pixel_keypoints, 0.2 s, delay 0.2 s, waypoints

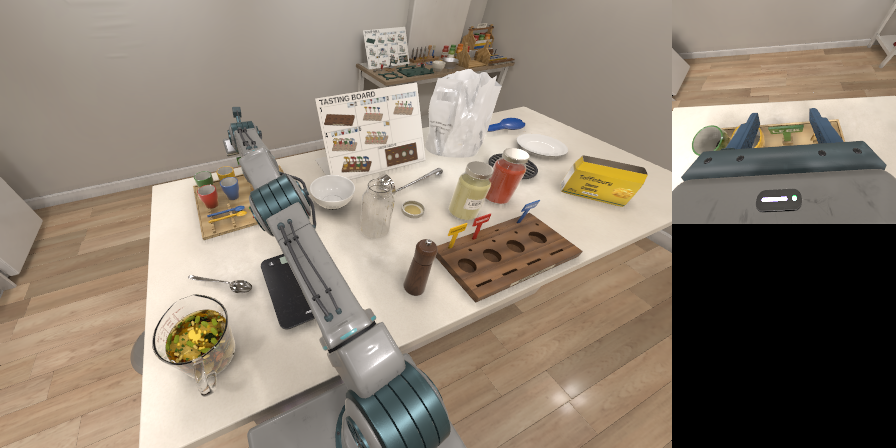R -326 -259 999, -33 -7 94, 91 -30 30, 72. Base. Head -24 44. Camera 642, 0 -72 -69

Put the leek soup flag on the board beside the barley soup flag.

R408380505394394504420386504 B500500500
